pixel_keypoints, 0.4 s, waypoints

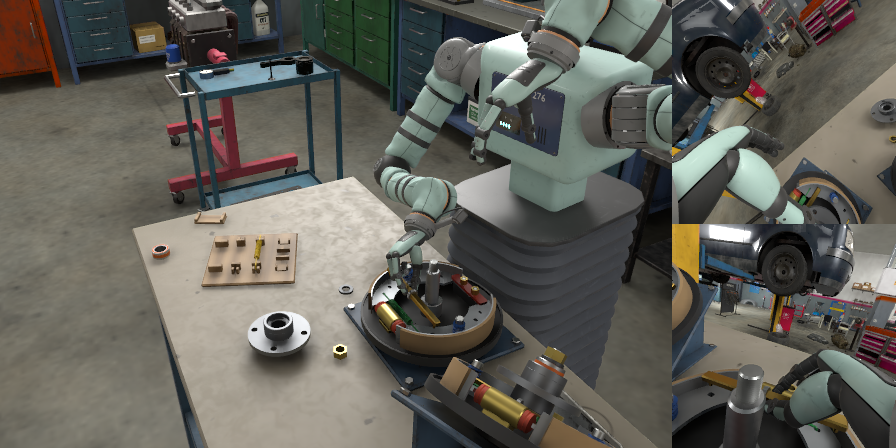R 138 123 1168, 12 99 -11, -90 6 -44, 1, tips 17 30 105, 17 50 105, 6 38 53. L 225 -105 817, 3 86 51, 84 -30 45, 81, tips 13 10 103, 18 -89 104, 3 -90 105. Base. Camera 814, -3 -86 -51

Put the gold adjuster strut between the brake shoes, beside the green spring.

R564512506575603505568604507t503520492i500482492m500499501 L677248501 B500500500
